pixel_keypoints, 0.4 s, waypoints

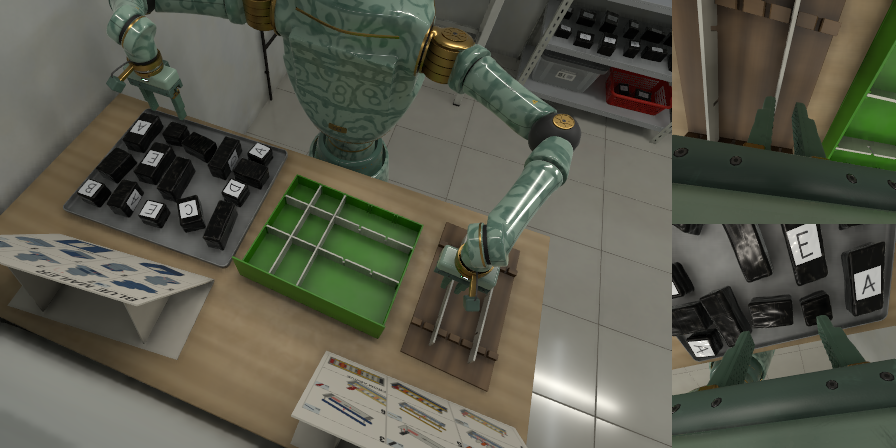R -418 -285 942, -4 49 87, -93 -34 15, 70. L 256 136 840, -4 48 87, -91 -38 17, 20. Base. Camera 880, 4 -49 -87

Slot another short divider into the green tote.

R314266500 L636562497609588498627599497
